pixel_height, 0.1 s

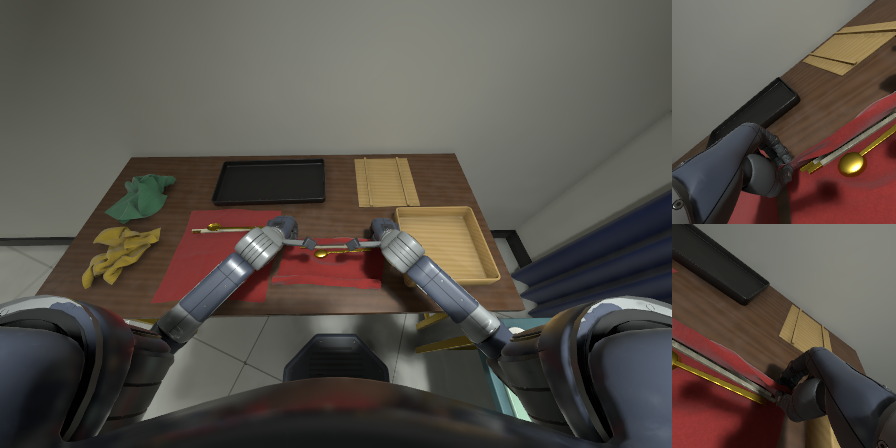R 120 625 336, -4 100 8, 3 -8 100, 0, tips 15 42 122, 21 56 124, 5 56 124, -13 53 122, -28 56 109. L -134 614 336, 5 100 8, -2 8 -100, 1, tips 16 -43 122, 21 -58 124, 4 -60 124, -12 -56 122, -28 -58 109. Base. Head 0 57. Camera 673, 0 84 54, 100 0 0

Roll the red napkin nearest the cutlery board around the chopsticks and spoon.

R373243045500500500500t500503499i500497499m500500500r500500500l500501500 L291243055500500500499t500498499i500501499m500500500r500499500l500500500 B500500500
